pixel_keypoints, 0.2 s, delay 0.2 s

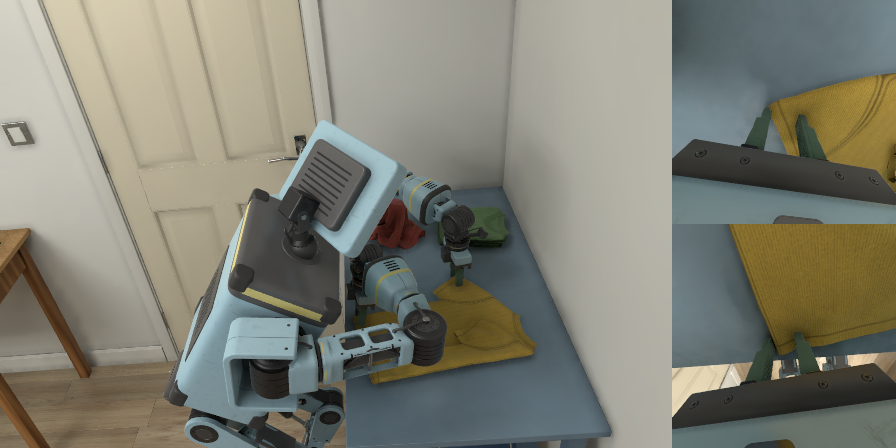R 68 262 1610, -6 83 55, 16 55 -82, 29. L 360 160 1702, 10 81 57, 16 55 -82, 35. Base. Camera 1157, -11 -81 -57

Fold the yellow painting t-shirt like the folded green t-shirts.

R526589500521631497525646502 L619533499622588501617574497 B500500500
